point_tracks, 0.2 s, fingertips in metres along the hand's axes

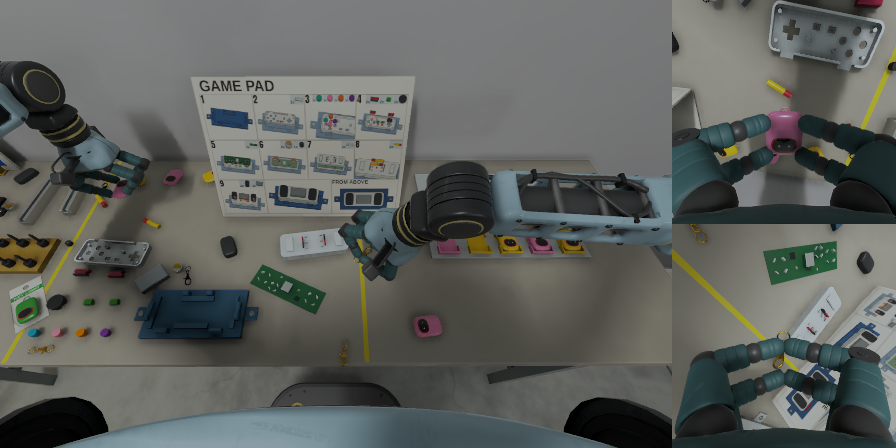R 45 48 506, -41 33 85, -70 -71 -6, 0, tips 19 -7 109, 19 7 108, -19 6 109, -19 -6 109. L -428 -67 591, 9 59 80, -99 13 2, 22, tips 19 20 107, 19 -19 107, -19 -18 107, -19 18 107. Base. Head 0 56. Camera 1318, 0 -56 -83
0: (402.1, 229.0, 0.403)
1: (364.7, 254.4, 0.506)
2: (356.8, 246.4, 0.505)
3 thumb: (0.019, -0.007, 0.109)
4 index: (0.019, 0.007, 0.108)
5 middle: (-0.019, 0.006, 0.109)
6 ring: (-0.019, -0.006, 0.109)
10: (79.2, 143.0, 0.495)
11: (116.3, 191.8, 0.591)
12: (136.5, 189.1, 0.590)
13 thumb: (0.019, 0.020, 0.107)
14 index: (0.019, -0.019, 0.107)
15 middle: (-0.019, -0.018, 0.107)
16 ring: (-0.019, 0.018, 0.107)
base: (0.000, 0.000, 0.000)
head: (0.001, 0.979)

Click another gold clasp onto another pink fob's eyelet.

0: (424.1, 217.7, 0.435)
1: (371.3, 237.0, 0.528)
2: (365.3, 228.6, 0.523)
3 thumb: (0.019, -0.005, 0.108)
4 index: (0.019, 0.004, 0.107)
5 middle: (-0.019, 0.003, 0.107)
6 ring: (-0.019, -0.003, 0.107)
10: (101.1, 147.1, 0.474)
11: (144.5, 201.1, 0.562)
12: (157.9, 194.0, 0.567)
13 thumb: (0.019, 0.010, 0.100)
14 index: (0.019, -0.004, 0.097)
15 middle: (-0.019, -0.005, 0.098)
16 ring: (-0.019, 0.005, 0.098)
head: (-0.001, 0.977)
